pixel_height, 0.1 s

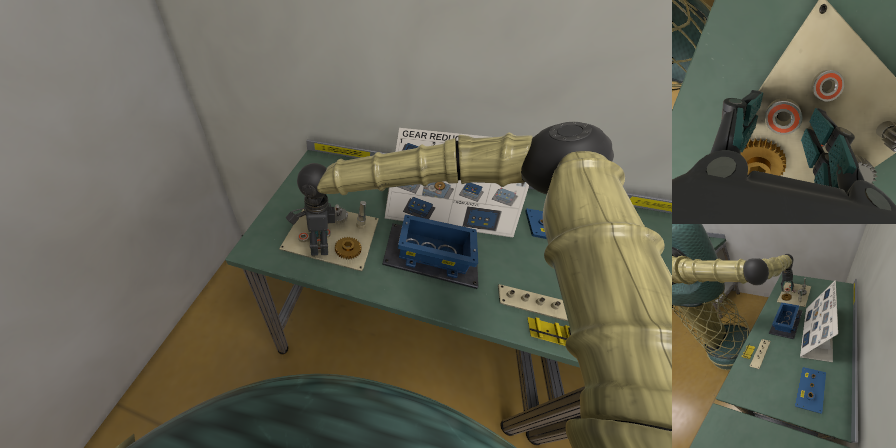R -51 640 548, 1 100 0, -4 0 100, 64. Base. Camera 666, 0 72 70, 100 0 0

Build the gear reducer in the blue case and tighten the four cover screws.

R319241024500500500500 B500500500
